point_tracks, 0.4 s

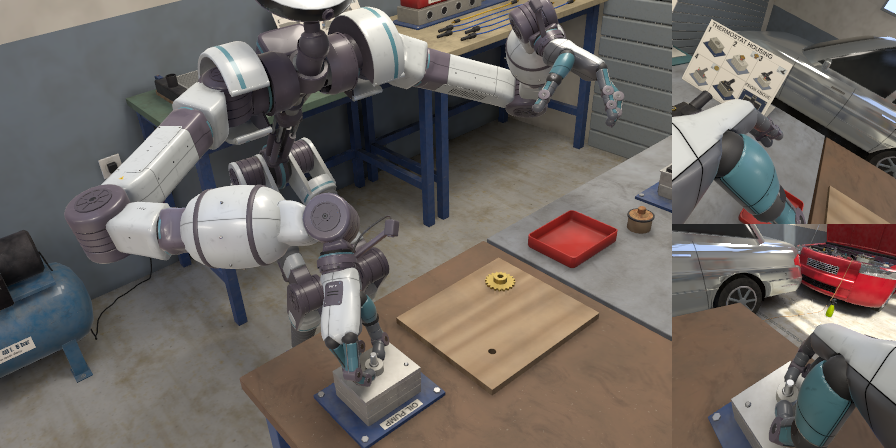R 63 234 1020, 44 84 33, -39 51 -77, 14, tips 24 34 134, 26 82 136, 9 56 79. L 486 -232 1287, -25 93 -28, -95 -18 25, 119, tips 21 13 152, 30 -130 154, 6 -130 154. Camera 810, -11 -84 -53
0: (341.7, 309.4, 0.980)
1: (377.7, 361.4, 1.033)
2: (370.5, 375.8, 1.007)
3: (0.024, 0.034, 0.134)
4: (0.026, 0.082, 0.136)
5: (0.009, 0.056, 0.079)
10: (582.5, 58.0, 1.321)
11: (539.0, 104.1, 1.305)
12: (610.6, 113.2, 1.270)
13: (0.021, 0.013, 0.152)
14: (0.030, -0.130, 0.154)
15: (0.006, -0.130, 0.154)

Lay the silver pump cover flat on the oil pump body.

0: (338.9, 286.6, 0.979)
1: (375.9, 338.4, 1.034)
2: (367.2, 355.1, 1.002)
3: (0.024, 0.029, 0.133)
4: (0.025, 0.087, 0.135)
5: (0.009, 0.055, 0.082)
10: (582.5, 57.8, 1.321)
11: (539.0, 104.0, 1.305)
12: (610.6, 113.0, 1.270)
